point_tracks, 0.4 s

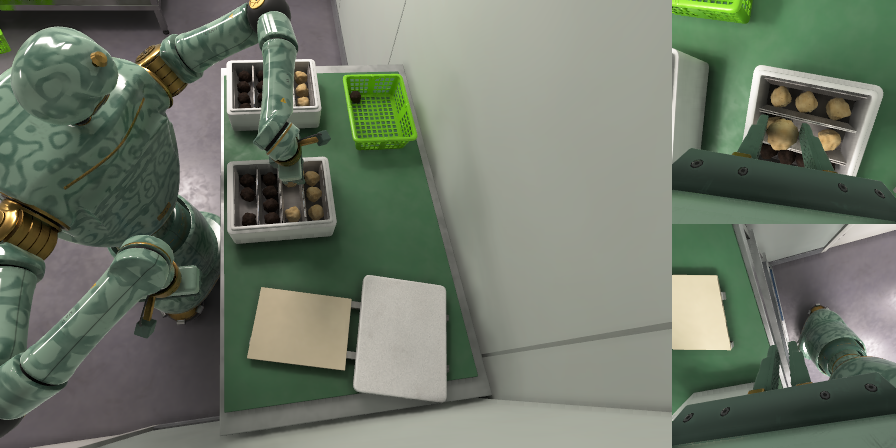R -315 148 742, -8 41 91, -99 8 -13, 14. L -91 -134 901, 12 18 98, 8 98 -19, 43. Base. Camera 921, 9 -41 -91
0: (162.1, 279.4, 0.633)
1: (191.2, 293.9, 0.744)
2: (174.1, 295.6, 0.740)
10: (286.7, 152.1, 0.783)
11: (299.4, 181.8, 0.895)
12: (297.8, 157.8, 0.906)
base: (0.000, 0.000, 0.000)

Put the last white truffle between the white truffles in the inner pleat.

0: (162.2, 279.4, 0.633)
1: (191.3, 293.8, 0.744)
2: (174.2, 295.6, 0.740)
10: (279.3, 163.9, 0.780)
11: (292.6, 192.1, 0.892)
12: (290.2, 168.4, 0.903)
